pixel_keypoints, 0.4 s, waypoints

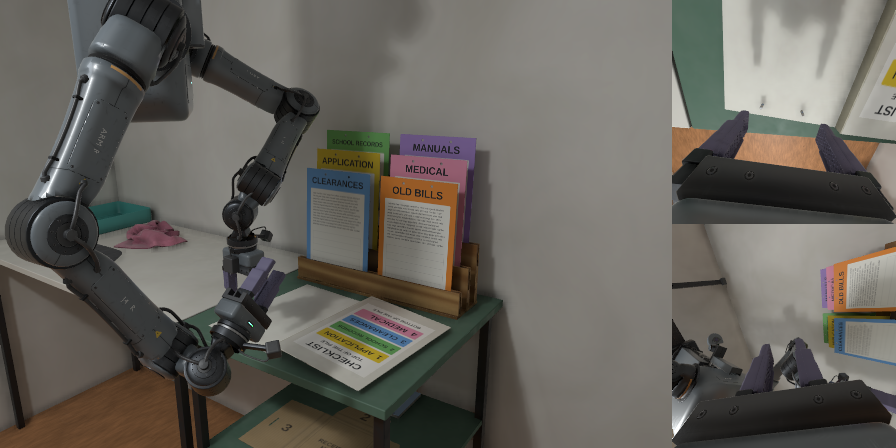R -119 87 1005, 45 -77 45, 37 62 69, 32. L -209 175 1271, 2 96 26, 75 16 -64, 94. Base. Camera 595, -1 -96 -26

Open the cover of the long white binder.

R400651500 L407583515 B500500500
